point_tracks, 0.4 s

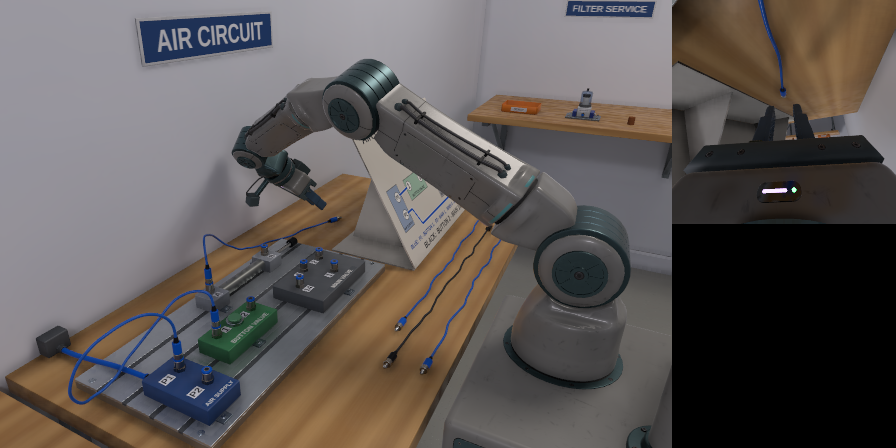R -46 -52 1217, 56 47 68, -61 -33 72, 25. Base. Camera 516, 0 -91 -41
0: (283.2, 173.3, 1.135)
1: (321.0, 203.7, 1.200)
2: (309.7, 197.8, 1.233)
base: (0.000, 0.000, 0.000)

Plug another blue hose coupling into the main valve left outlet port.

0: (288.0, 175.9, 1.145)
1: (325.3, 206.0, 1.210)
2: (314.2, 200.1, 1.243)
